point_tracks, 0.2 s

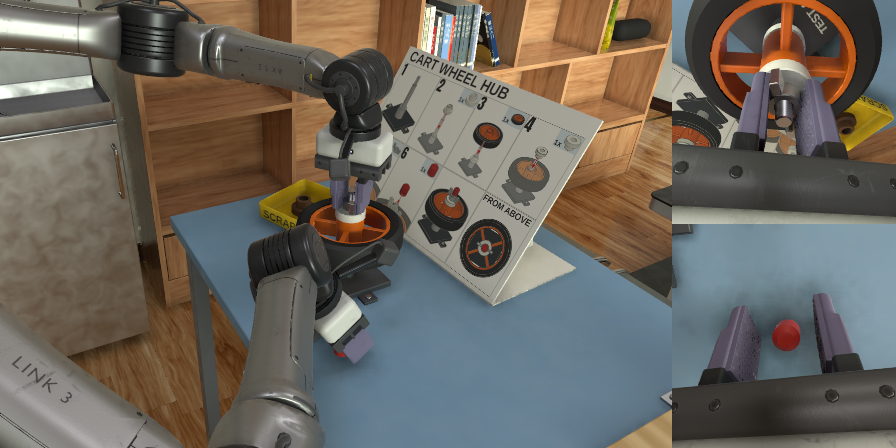R 14 147 784, 37 60 71, 58 44 -68, 44. L 22 -36 860, -4 85 52, -92 -23 31, 23. Base. Camera 556, 4 -85 -52
0: (308.5, 287.1, 0.699)
1: (331.6, 321.4, 0.806)
2: (360.4, 349.1, 0.762)
10: (354.7, 119.2, 0.798)
11: (336.4, 194.7, 0.867)
12: (364.1, 201.2, 0.854)
base: (0.000, 0.000, 0.000)

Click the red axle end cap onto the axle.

0: (308.5, 286.9, 0.699)
1: (331.6, 321.2, 0.806)
2: (360.5, 349.0, 0.762)
10: (354.9, 119.2, 0.798)
11: (343.5, 196.1, 0.864)
12: (357.0, 199.7, 0.856)
